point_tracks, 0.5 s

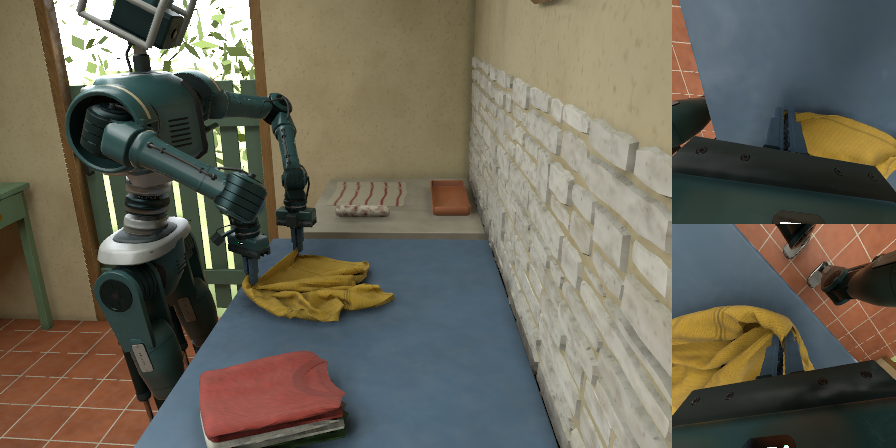R -219 142 1486, 5 94 32, -77 -17 61, 5. L -114 70 1714, 3 95 31, 96 6 -27, 4. Base. Camera 1449, -4 -95 -32
0: (246.5, 234.3, 1.447)
1: (254.4, 278.6, 1.479)
2: (247.8, 276.4, 1.494)
10: (294.8, 208.0, 1.677)
11: (300.8, 246.5, 1.711)
12: (293.4, 246.0, 1.717)
base: (0.000, 0.000, 0.000)

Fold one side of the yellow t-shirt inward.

0: (246.7, 238.3, 1.451)
1: (258.2, 284.1, 1.471)
2: (243.2, 279.0, 1.506)
10: (295.0, 213.1, 1.680)
11: (301.4, 251.3, 1.715)
12: (293.3, 250.7, 1.722)
